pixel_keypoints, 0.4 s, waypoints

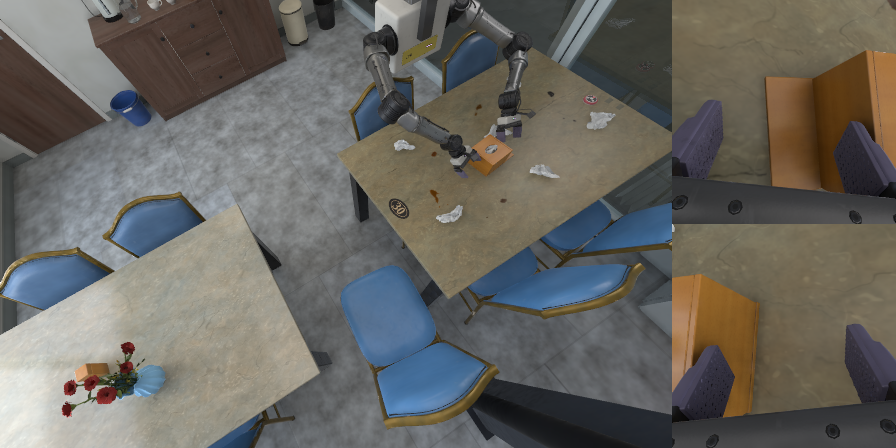R 646 -273 1346, 71 56 43, -61 79 -2, 94. L 859 -429 1387, 22 92 33, -91 31 -27, 94. Base. Camera 1248, -13 -42 -90

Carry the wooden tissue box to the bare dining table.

R622388505641399504628427504 L669336501660378501677370501 B500500500
